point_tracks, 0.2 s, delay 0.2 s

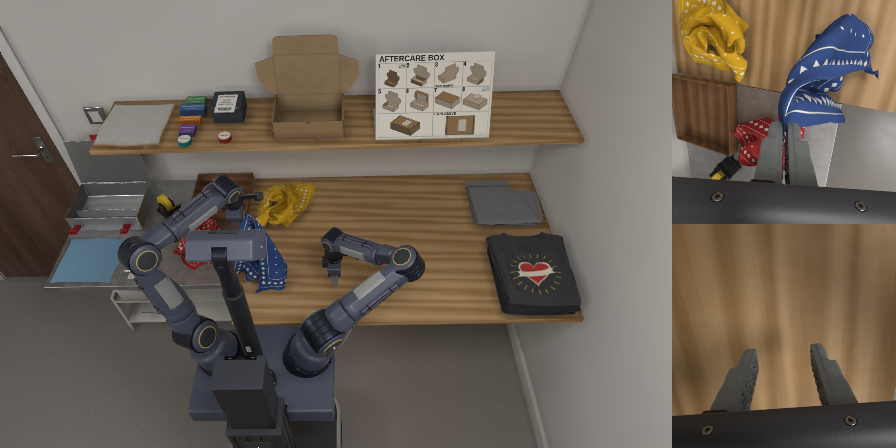R -3 202 1898, 3 66 75, -2 75 -66, 44. L -325 -33 1702, 3 32 95, 0 95 -32, 2. Base. Camera 2449, -3 -66 -75
0: (333.3, 256.6, 1.807)
1: (334.4, 268.8, 1.919)
2: (334.2, 282.5, 1.877)
10: (232.6, 200.7, 1.588)
11: (240.4, 216.4, 1.698)
12: (240.8, 210.3, 1.705)
base: (0.000, 0.000, 0.000)

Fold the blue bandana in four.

0: (333.4, 256.7, 1.807)
1: (334.5, 268.8, 1.919)
2: (334.2, 282.6, 1.877)
10: (230.8, 190.2, 1.553)
11: (239.1, 204.0, 1.667)
12: (239.4, 197.9, 1.672)
